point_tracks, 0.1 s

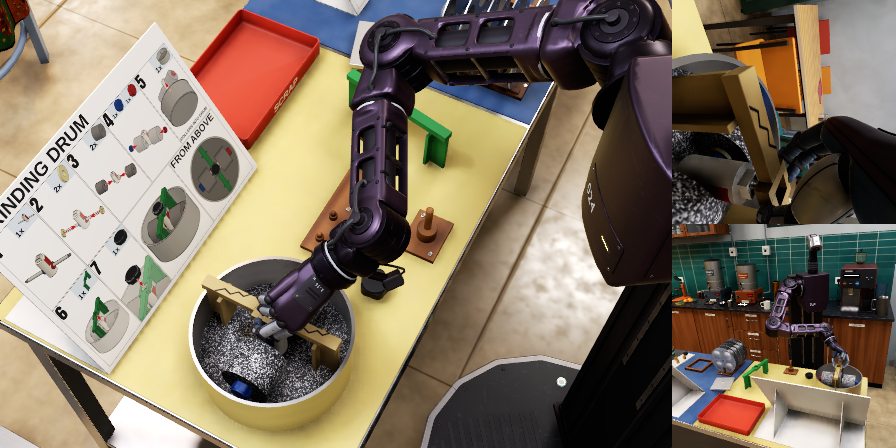R -85 118 1196, -56 16 81, -47 75 -47, 29, tips 13 18 104, 21 59 106, 5 59 105, -8 33 49, -18 33 44. Base. Camera 2060, -1 -54 -84
0: (320.6, 304.4, 1.099)
1: (279.7, 298.0, 1.207)
2: (261.4, 327.1, 1.184)
3: (0.013, 0.018, 0.104)
4: (0.021, 0.059, 0.106)
5: (0.005, 0.059, 0.105)
6: (-0.008, 0.033, 0.049)
7: (-0.018, 0.033, 0.044)
base: (0.000, 0.000, 0.000)

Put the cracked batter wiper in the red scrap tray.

0: (319.8, 286.8, 1.061)
1: (275.0, 286.1, 1.166)
2: (261.7, 306.9, 1.150)
3: (0.015, 0.040, 0.098)
4: (0.019, 0.047, 0.103)
5: (0.005, 0.048, 0.101)
